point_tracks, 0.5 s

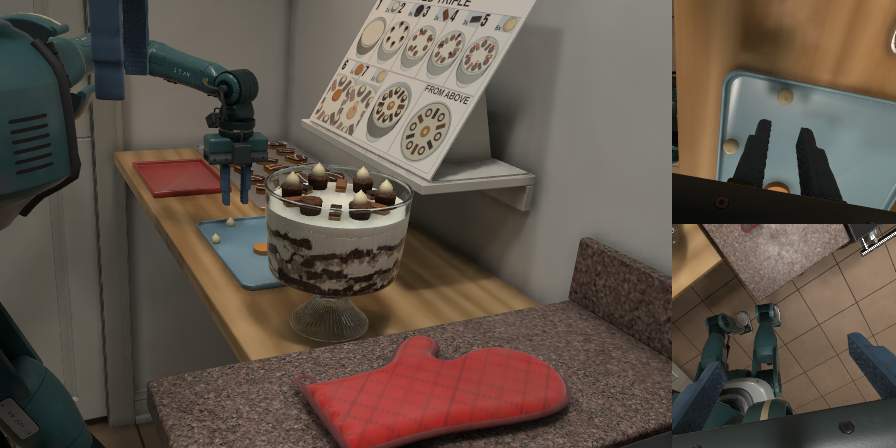R -177 -127 574, -7 93 36, 10 36 -93, 110. L -191 -50 1302, -6 94 35, 91 -9 41, 24. Camera 487, 7 -94 -35
0: (117.4, -86.4, 0.531)
1: (136.5, 59.6, 0.634)
2: (107.6, 83.9, 0.513)
10: (235.1, 134.6, 1.261)
11: (245.5, 195.8, 1.311)
12: (222.8, 197.5, 1.293)

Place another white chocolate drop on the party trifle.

0: (117.5, -86.4, 0.531)
1: (136.6, 59.6, 0.634)
2: (107.7, 83.8, 0.513)
10: (230.2, 142.5, 1.282)
11: (240.5, 202.3, 1.333)
12: (218.4, 204.3, 1.314)
